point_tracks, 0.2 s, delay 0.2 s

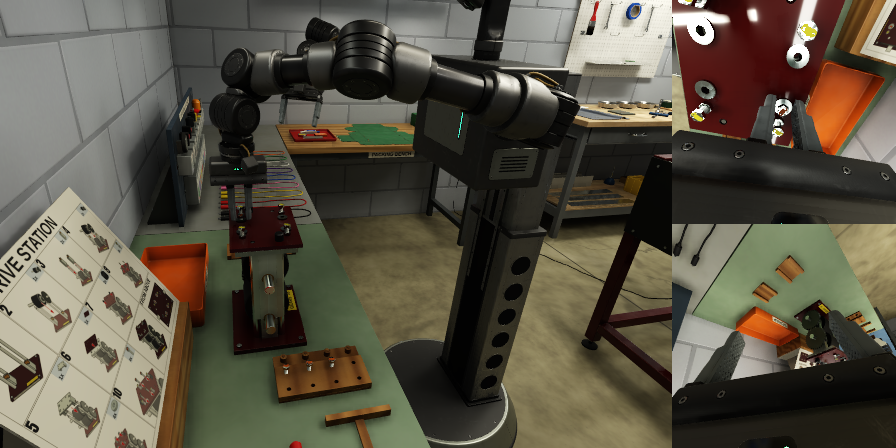R -119 -321 1284, -18 98 -3, 95 17 -26, 100. L -202 -22 877, -4 90 43, -97 7 -25, 20. Camera 1394, 4 -90 -43
0: (304.0, 82.6, 1.287)
1: (279.4, 118.1, 1.300)
2: (314.9, 122.1, 1.269)
10: (236.5, 157.8, 0.825)
11: (230.3, 213.1, 0.872)
12: (249.5, 211.8, 0.882)

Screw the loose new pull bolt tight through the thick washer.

0: (304.1, 82.6, 1.288)
1: (279.4, 118.0, 1.300)
2: (314.9, 122.0, 1.269)
10: (238.7, 157.4, 0.828)
11: (237.1, 215.4, 0.863)
12: (246.8, 208.5, 0.897)
